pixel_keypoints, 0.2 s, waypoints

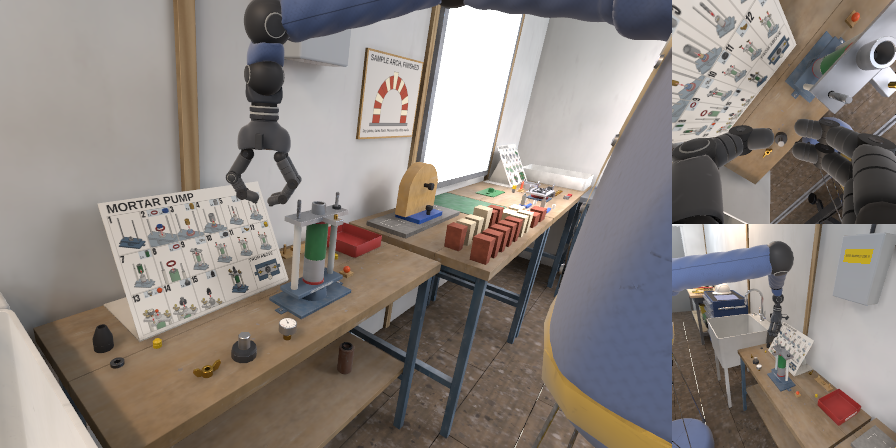R -160 -48 840, -6 95 31, 100 8 -4, 22, tips 0 -23 158, 15 21 160, -15 21 160. Base. Camera 528, 9 -94 -33

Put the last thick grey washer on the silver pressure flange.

R405406465397488466414490467t500500500i500500500m500500500 B500500500
